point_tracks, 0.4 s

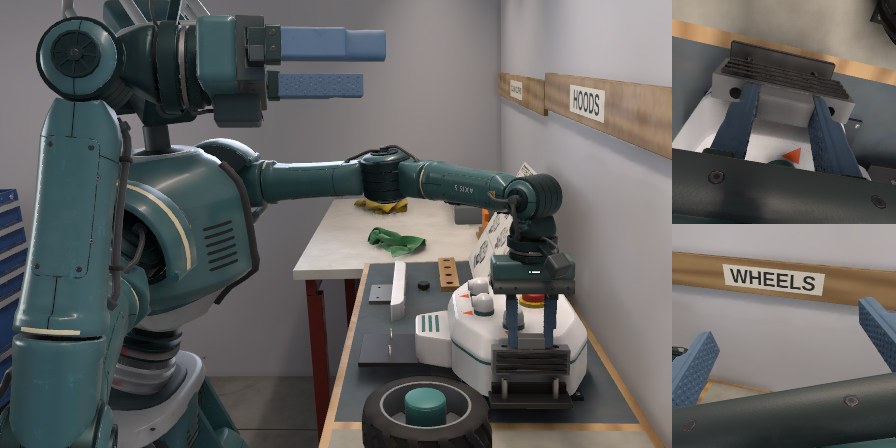R 17 -124 514, 100 -2 9, 9 -2 -100, 110. L 285 166 944, 4 98 21, -99 2 13, 39. Base. Camera 550, -7 -97 -24
0: (204.3, 66.7, 0.503)
1: (347.8, 85.9, 0.579)
2: (368.6, 43.1, 0.450)
10: (530.9, 257.2, 0.919)
11: (508.8, 336.4, 0.948)
12: (550.3, 336.6, 0.940)
base: (0.000, 0.000, 0.000)

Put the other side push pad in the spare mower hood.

0: (203.9, 66.7, 0.503)
1: (347.5, 85.8, 0.579)
2: (368.2, 43.1, 0.449)
10: (531.1, 267.3, 0.922)
11: (522.7, 346.0, 0.948)
12: (536.7, 346.1, 0.945)
